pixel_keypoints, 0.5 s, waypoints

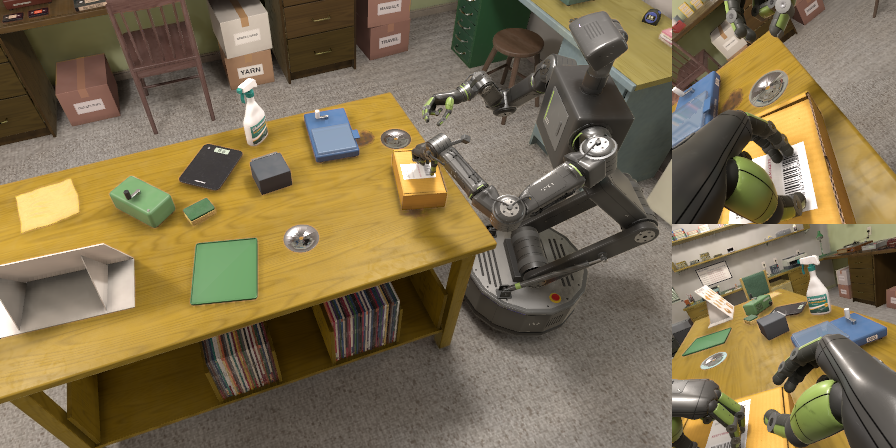R 345 -366 1847, -39 92 -7, -92 -38 12, 26, tips 16 26 125, 23 68 126, 6 67 125, -10 40 66, -22 39 59. L 325 -201 1832, 12 62 78, 30 72 -62, 40, tips 15 -19 125, 23 -74 126, 6 -75 126, -10 -40 66, -21 -39 59. Base. Camera 2125, -3 -65 -76

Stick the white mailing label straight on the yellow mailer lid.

R608299500603349500589340500t500500500i500500499m500500500r500500500l500500500 L591377501593421503587407499t501499499i500499500m500500500r500500500l500500500 B500500500
